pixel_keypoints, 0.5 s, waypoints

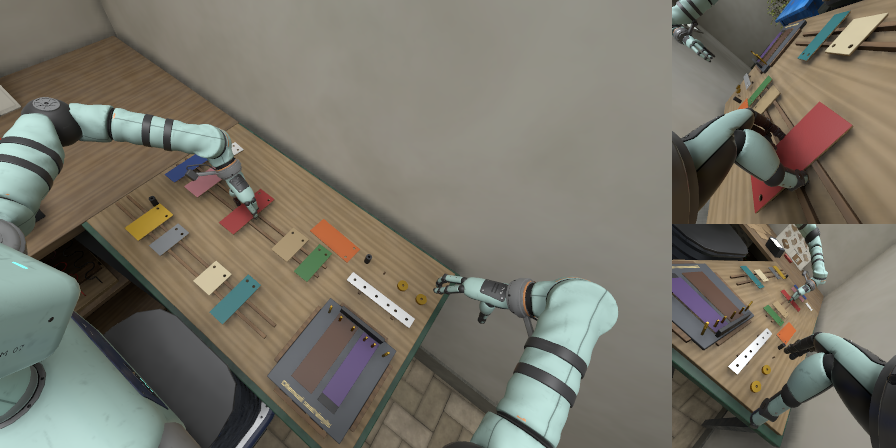R 249 160 611, -11 51 85, -78 -57 24, 81, tips 13 -10 103, 18 89 104, 3 90 105. L -247 -38 840, -11 52 85, -78 -57 25, 35, tips 12 -7 104, 12 -71 105, 5 -37 62. Base. Camera 1599, 11 -51 -85

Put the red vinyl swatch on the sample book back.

R655587500t500500500i500500500m500500500 L403434491405470490415481495t500484498i501517498m500500495 B500500500
